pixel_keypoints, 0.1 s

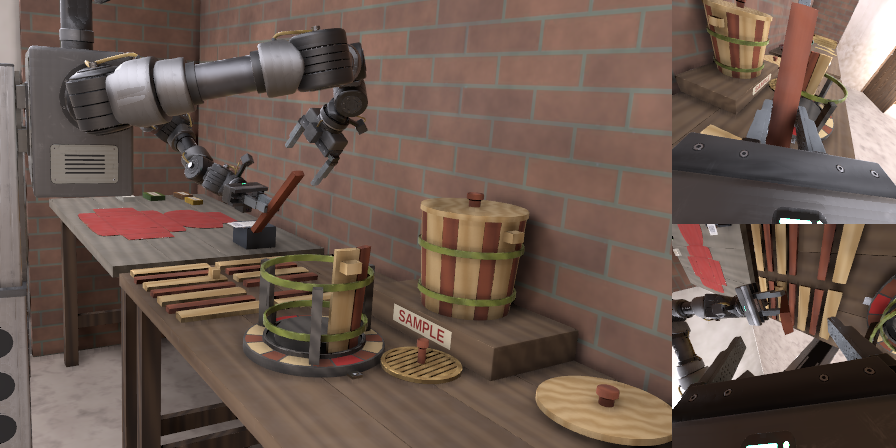R -76 -146 1519, -51 63 58, 52 77 -38, 110. L -166 -43 1622, 71 36 -61, -68 10 -73, 31. Base. Camera 1311, 6 -98 -20

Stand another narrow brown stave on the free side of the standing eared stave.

R493351500 L403449501429472507435472493 B500500500
